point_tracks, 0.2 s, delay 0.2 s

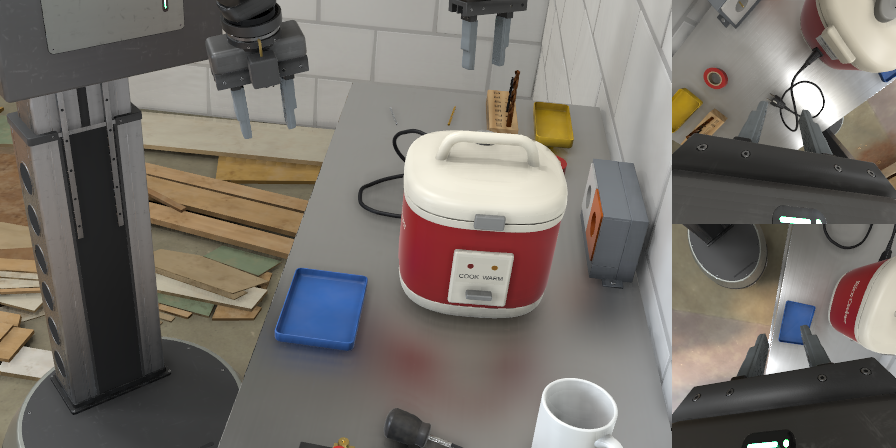R -85 -128 1073, 8 74 66, 96 -24 16, 45. L 227 -253 1317, -1 91 42, -89 18 -42, 45. Camera 1606, 4 -84 -54
0: (253.4, 35.7, 0.994)
1: (241.3, 126.8, 1.068)
2: (292.0, 115.2, 1.079)
10: (489.3, -22.2, 1.266)
11: (465.0, 60.4, 1.303)
12: (499.9, 55.9, 1.330)

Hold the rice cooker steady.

0: (278.2, 41.8, 0.995)
1: (284.7, 121.1, 1.090)
2: (333.8, 113.5, 1.072)
10: (484.4, -5.4, 1.307)
11: (461.2, 74.6, 1.330)
12: (499.4, 73.6, 1.348)
